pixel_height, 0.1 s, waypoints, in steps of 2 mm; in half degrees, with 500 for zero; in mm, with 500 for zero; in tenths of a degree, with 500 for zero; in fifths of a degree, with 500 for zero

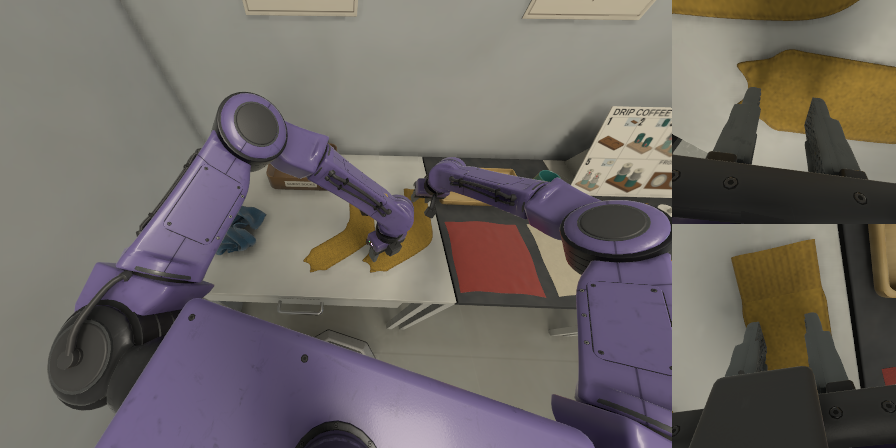R 299 625 498, 3 93 37, 100 0 -8, 36. L 134 628 287, 0 100 0, 88 0 47, 40. Base. Head 17 58. Camera 1475, 0 85 53, 100 0 0

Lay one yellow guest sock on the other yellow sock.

R418200416500500499500 L378254415500500499500 B500500500 E499500
